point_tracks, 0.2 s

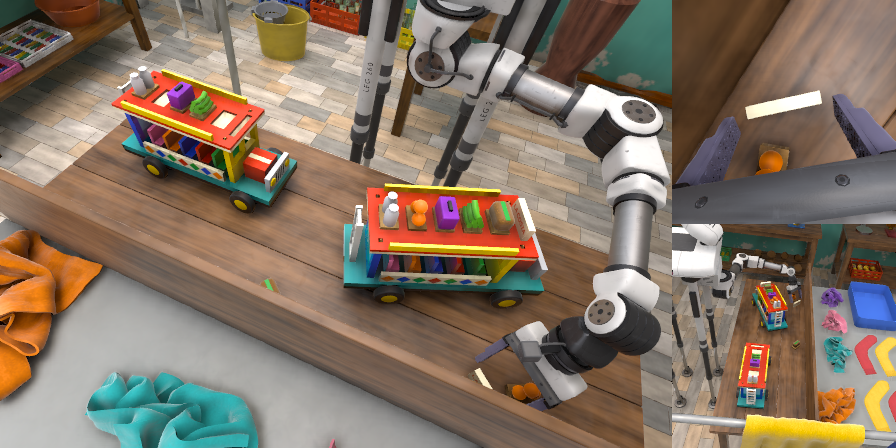R 284 277 643, -46 63 62, -38 -77 51, 87. Base. Camera 721, 6 -57 -82
0: (556.3, 354.2, 0.568)
1: (518.2, 414.6, 0.616)
2: (481.0, 353.3, 0.670)
base: (0.000, 0.000, 0.000)

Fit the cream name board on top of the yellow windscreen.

0: (545.2, 359.4, 0.581)
1: (508.7, 418.2, 0.628)
2: (472.8, 357.8, 0.682)
